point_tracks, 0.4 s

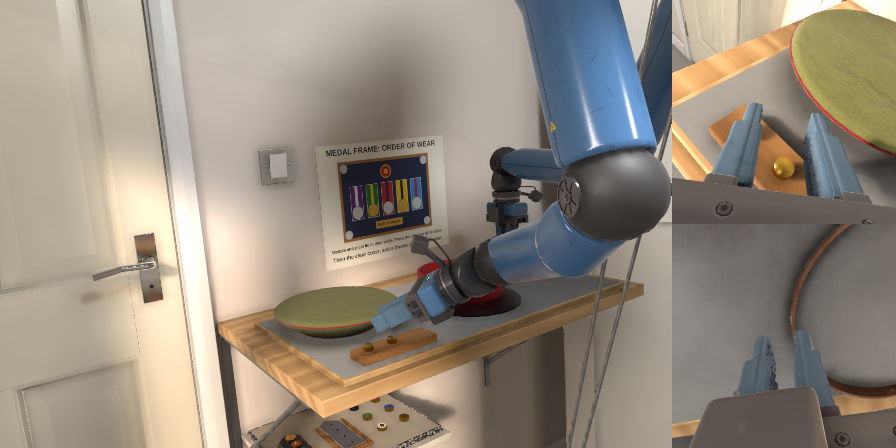R 435 67 1338, 7 99 13, -47 -9 88, 18. L 83 164 922, -78 47 42, 35 -23 91, 35. Base. Camera 383, -9 -98 -15
0: (505.6, 202.4, 1.322)
1: (512.4, 250.5, 1.321)
2: (501.0, 248.5, 1.355)
10: (441.7, 287.8, 0.872)
11: (386.6, 310.9, 0.947)
12: (378.1, 323.1, 0.897)
base: (0.000, 0.000, 0.000)

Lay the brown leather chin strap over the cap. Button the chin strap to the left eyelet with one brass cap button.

0: (511.2, 205.7, 1.328)
1: (519.1, 253.4, 1.329)
2: (507.2, 251.5, 1.362)
10: (427.0, 293.8, 0.869)
11: (369.6, 320.9, 0.931)
12: (363.6, 332.3, 0.878)
